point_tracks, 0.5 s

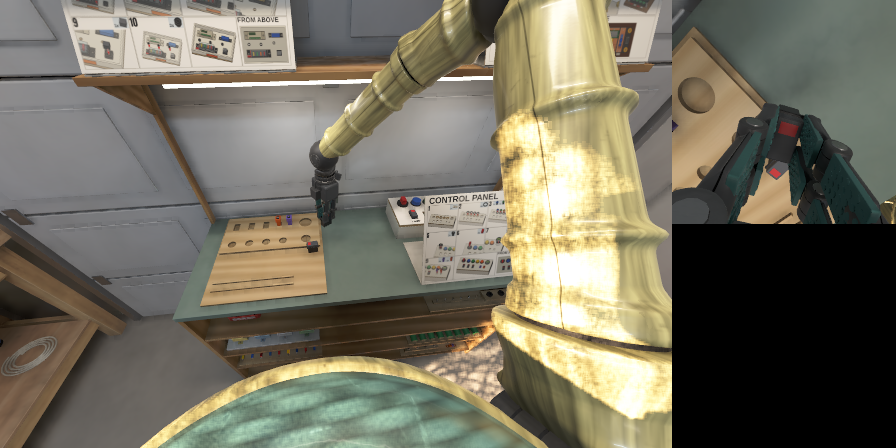R -36 -35 816, -1 72 70, 62 55 -56, 21. Base. Head -10 44. Camera 1519, 0 -72 -69
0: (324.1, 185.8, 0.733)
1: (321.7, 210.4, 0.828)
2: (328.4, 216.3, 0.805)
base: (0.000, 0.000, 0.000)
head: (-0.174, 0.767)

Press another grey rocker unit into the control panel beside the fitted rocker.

0: (361.7, 175.4, 0.747)
1: (355.3, 202.1, 0.836)
2: (362.2, 205.0, 0.824)
